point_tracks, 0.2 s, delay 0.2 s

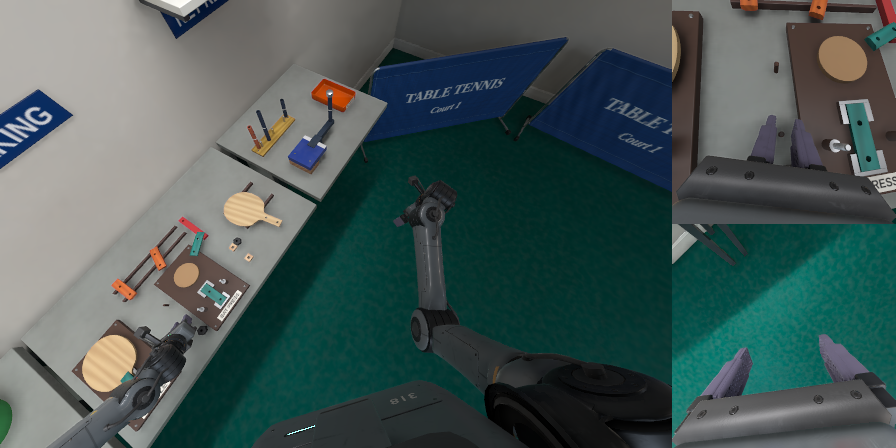R 269 -32 837, -13 23 97, 81 -53 23, 94. L -517 333 756, -41 -10 91, 72 -65 25, 24. Base. Camera 864, 0 -36 -93
0: (423.2, 204.5, 0.721)
1: (395.4, 222.4, 0.824)
2: (417.9, 206.4, 0.851)
10: (173.1, 342.6, 0.647)
11: (187.7, 316.9, 0.762)
12: (176.2, 326.7, 0.751)
base: (0.000, 0.000, 0.000)

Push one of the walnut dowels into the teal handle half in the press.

10: (174.5, 342.6, 0.653)
11: (188.7, 317.2, 0.768)
12: (177.3, 326.9, 0.757)
